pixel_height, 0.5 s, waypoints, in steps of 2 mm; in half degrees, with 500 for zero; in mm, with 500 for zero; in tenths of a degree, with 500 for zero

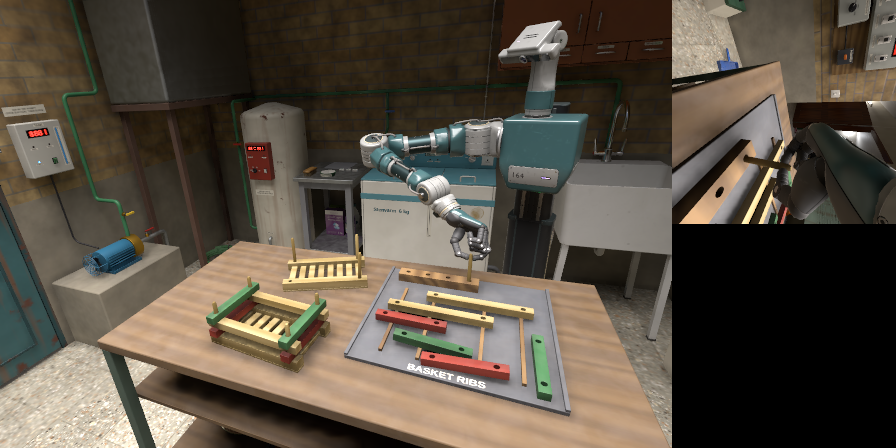R 328 469 842, -16 74 -65, 97 0 -24, 0, tips 18 34 106, 19 55 108, 7 43 69, -10 40 61, -21 39 56. Base. Camera 1427, -2 38 93, 100 6 0

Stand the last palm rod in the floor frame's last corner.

R471256485t501503498i501496498m500500498r500501499l501499499
